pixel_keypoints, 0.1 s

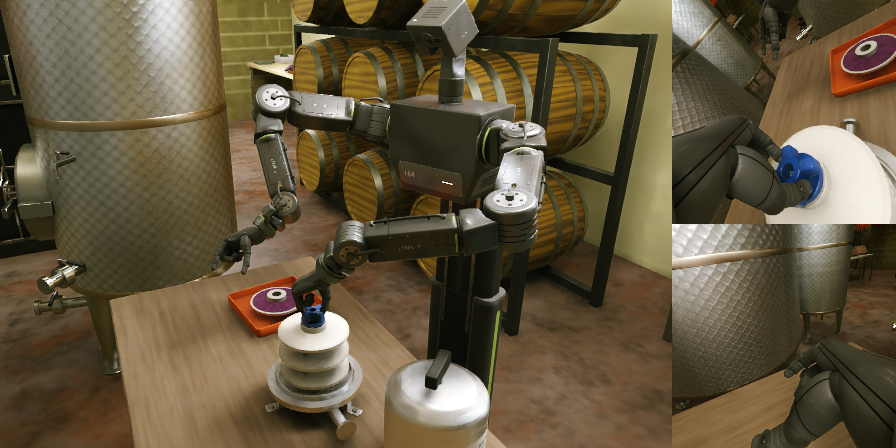R -254 104 1252, -21 90 -39, -95 -10 28, 45, tips 12 0 105, 12 78 106, 5 37 62, -8 34 55, -18 32 50. L -50 186 1099, 3 93 37, 92 11 -36, 12, tips 21 -22 104, 12 -57 105, 6 -36 54, -8 -34 49, -18 -33 44. Camera 802, -1 -92 -38

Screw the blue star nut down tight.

R407496500t500500500i500501500m500500500r500500500l500500500 L474553501478632501473627504t489485495i504522493m500499498r500499499l500499499
